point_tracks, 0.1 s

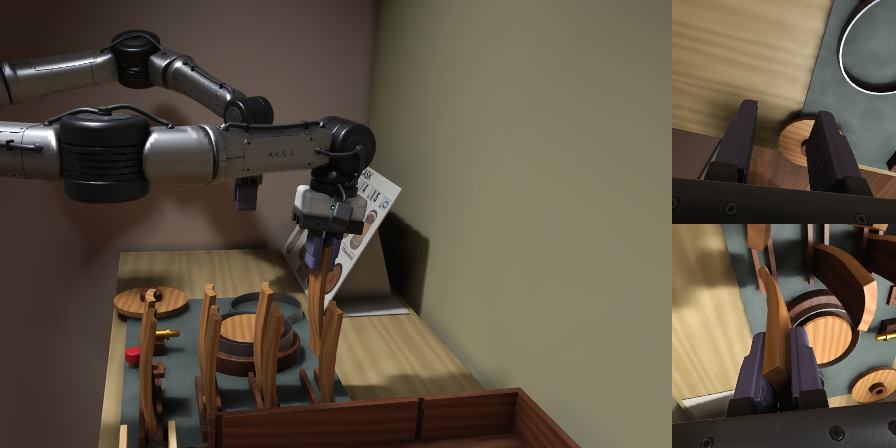R -24 53 1022, -19 96 22, -93 -10 -35, 13. L -184 -49 1401, -9 92 39, 22 40 -89, 40. Base. Camera 548, 6 -96 -27
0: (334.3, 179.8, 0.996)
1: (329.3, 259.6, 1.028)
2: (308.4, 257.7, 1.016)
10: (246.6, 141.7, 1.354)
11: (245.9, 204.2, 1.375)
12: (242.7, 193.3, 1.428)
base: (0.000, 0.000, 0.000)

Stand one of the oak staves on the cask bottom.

0: (329.4, 173.1, 1.010)
1: (321.5, 252.1, 1.038)
2: (311.4, 252.6, 1.024)
10: (246.4, 141.7, 1.355)
11: (245.7, 204.2, 1.375)
12: (242.5, 193.4, 1.428)
